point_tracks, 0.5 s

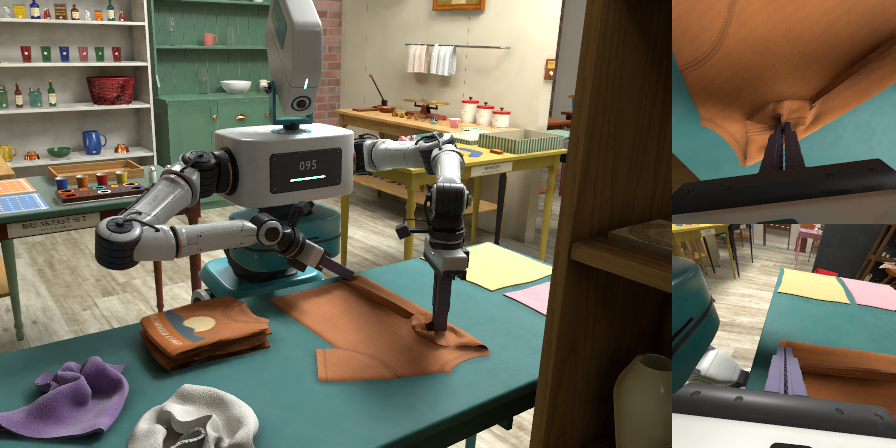R 25 118 1486, 68 41 60, 55 25 -80, 2. L 207 200 1245, -2 96 29, -14 -29 95, 4. Base. Camera 1350, 2 -96 -29
0: (309.9, 253.2, 1.413)
1: (342.7, 271.0, 1.494)
2: (347.9, 273.9, 1.477)
10: (442.7, 266.5, 1.209)
11: (436.6, 319.8, 1.256)
12: (440.2, 325.1, 1.233)
base: (0.000, 0.000, 0.000)

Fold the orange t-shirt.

0: (307.5, 255.1, 1.411)
1: (340.4, 272.8, 1.492)
2: (345.6, 275.7, 1.475)
10: (441.4, 269.4, 1.210)
11: (435.7, 322.7, 1.256)
12: (438.9, 327.8, 1.234)
